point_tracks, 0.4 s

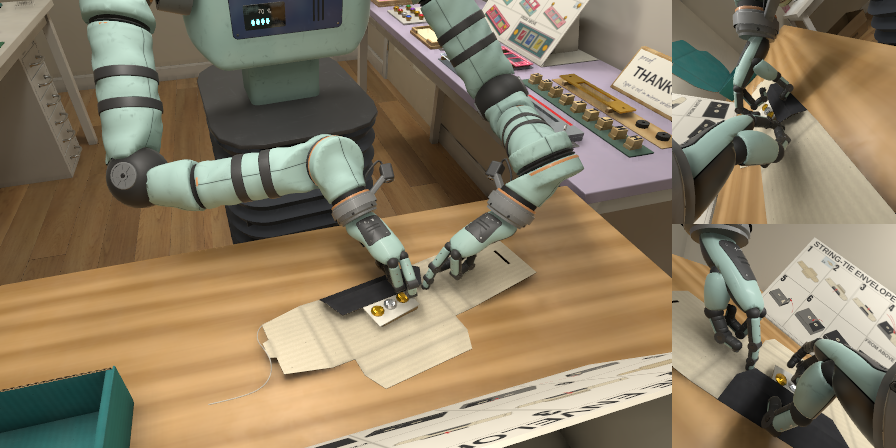R 91 89 667, 30 81 51, 36 40 -85, 29, tips 12 11 90, 13 70 91, 5 36 62. L 184 80 695, 0 78 62, 88 -30 38, 0, tips 28 -65 79, 24 -93 102, 5 -34 54. Base. Camera 1290, -2 -78 -63
0: (377.8, 216.8, 0.606)
1: (390.9, 276.6, 0.687)
2: (407.2, 294.1, 0.646)
3: (0.012, 0.011, 0.090)
4: (0.013, 0.070, 0.091)
5: (0.005, 0.036, 0.062)
10: (473.5, 212.5, 0.620)
11: (463.5, 274.2, 0.698)
12: (453.2, 278.8, 0.691)
13: (0.028, -0.065, 0.079)
14: (0.024, -0.093, 0.102)
15: (0.005, -0.034, 0.054)
base: (0.000, 0.000, 0.000)

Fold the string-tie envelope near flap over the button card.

0: (379.4, 221.7, 0.605)
1: (392.2, 280.8, 0.687)
2: (408.9, 299.1, 0.644)
3: (0.012, 0.010, 0.090)
10: (470.4, 216.4, 0.624)
11: (462.8, 276.5, 0.703)
12: (452.4, 281.2, 0.696)
14: (0.027, -0.086, 0.103)
